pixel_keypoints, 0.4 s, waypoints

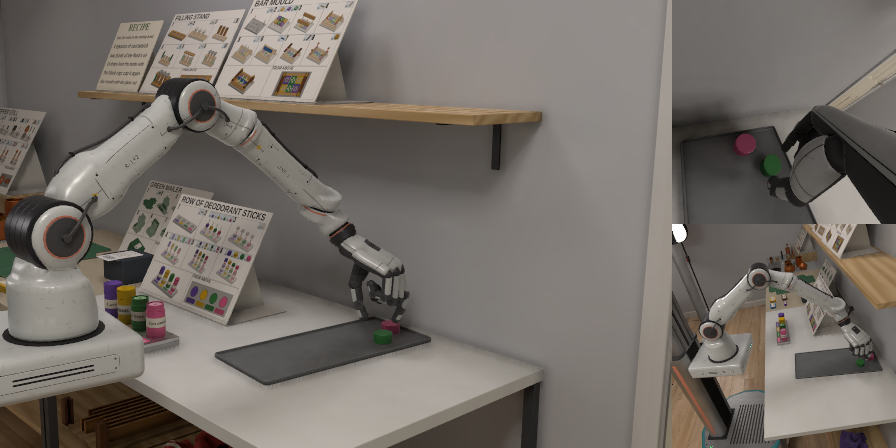R 100 207 1887, 1 98 18, 98 3 -19, 31, tips 21 30 176, 21 104 178, 9 61 105, -14 57 94, -30 55 85. Base. Camera 626, 1 -98 -19

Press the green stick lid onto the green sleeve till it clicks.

R546564501536639501555640502t500499500i500499500m500500500r500500500l500500500 B500500500
